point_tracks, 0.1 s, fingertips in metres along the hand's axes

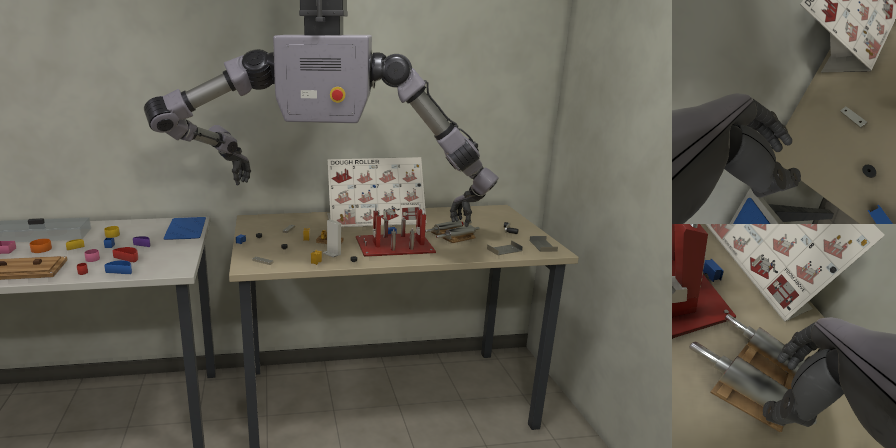R 507 -12 2234, 0 94 34, -47 -30 83, 53, tips 15 13 124, 24 81 126, 5 81 125, -14 81 122, -35 82 109. L -381 -175 2227, 0 94 35, -44 31 -84, 31, tips 15 -24 124, 23 -70 125, 5 -70 125, -13 -70 121, -33 -71 109. Base. Camera 822, 0 -94 -34
0: (462.6, 191.6, 2.193)
1: (466.4, 222.8, 2.204)
2: (454.4, 217.4, 2.264)
3 thumb: (0.015, 0.013, 0.124)
4 index: (0.024, 0.081, 0.126)
5 middle: (0.005, 0.081, 0.125)
6 ring: (-0.014, 0.081, 0.122)
7 little: (-0.035, 0.082, 0.109)
10: (238.8, 150.2, 2.186)
11: (236.8, 181.0, 2.206)
12: (244.2, 178.0, 2.249)
13 thumb: (0.015, -0.024, 0.124)
14 index: (0.023, -0.070, 0.125)
15 middle: (0.005, -0.070, 0.125)
16 ring: (-0.013, -0.070, 0.121)
17 little: (-0.033, -0.071, 0.109)
base: (0.000, 0.000, 0.000)

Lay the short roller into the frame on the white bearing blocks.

0: (462.4, 192.7, 2.195)
1: (466.1, 223.8, 2.205)
2: (454.2, 218.4, 2.266)
3 thumb: (0.015, 0.013, 0.125)
7 little: (-0.036, 0.082, 0.109)
10: (238.8, 150.2, 2.186)
11: (236.7, 181.0, 2.206)
12: (244.2, 178.0, 2.249)
14 index: (0.022, -0.070, 0.125)
15 middle: (0.005, -0.069, 0.125)
16 ring: (-0.012, -0.070, 0.121)
